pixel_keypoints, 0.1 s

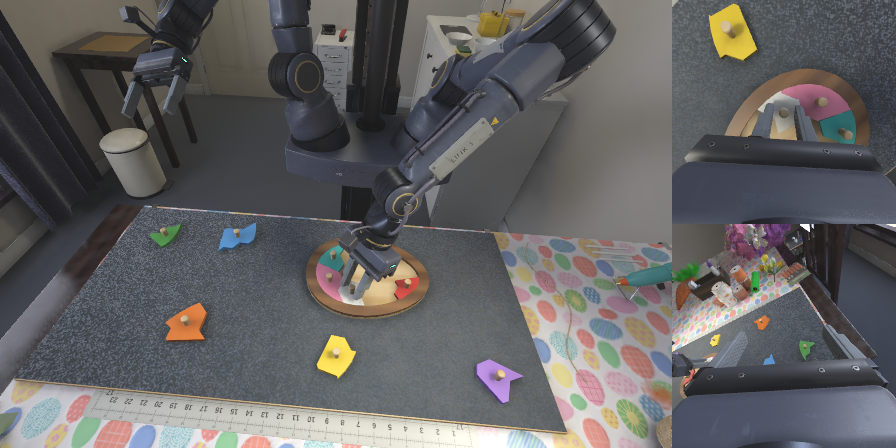R -374 -230 638, -17 96 -23, -92 -7 39, 110. L 34 128 649, -30 81 51, -61 -57 54, 30. Base. Camera 593, 3 -71 -71

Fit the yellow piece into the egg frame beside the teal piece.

R331252500 L538516471508574475524600474 B500500500
